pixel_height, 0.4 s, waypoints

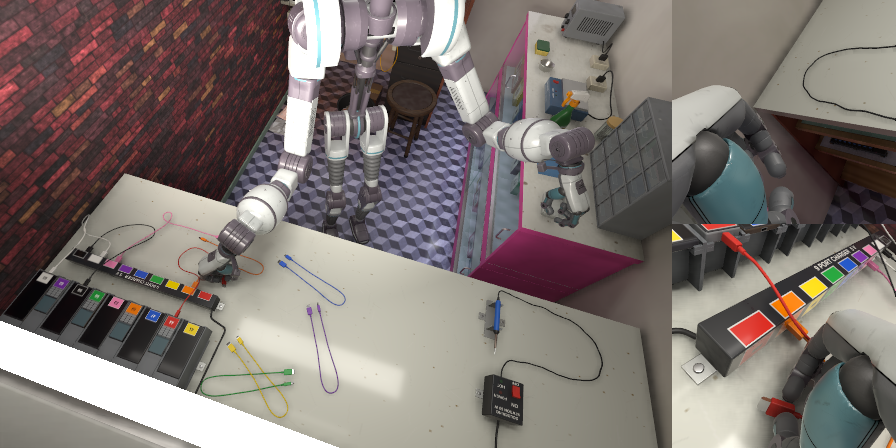R -334 1102 406, 13 99 -9, -99 13 -4, 4, tips 24 40 133, 27 75 135, 9 54 92. L 758 900 568, 1 100 0, -54 1 84, 2, tips 24 -42 133, 27 -75 135, 9 -54 93. Base. Camera 1102, 4 86 50, 100 -5 0

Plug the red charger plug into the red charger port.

R224279000498500515496t500505500i500495500m500500500 L552216202500500500501t500500500i499500499m500500501 B500500500
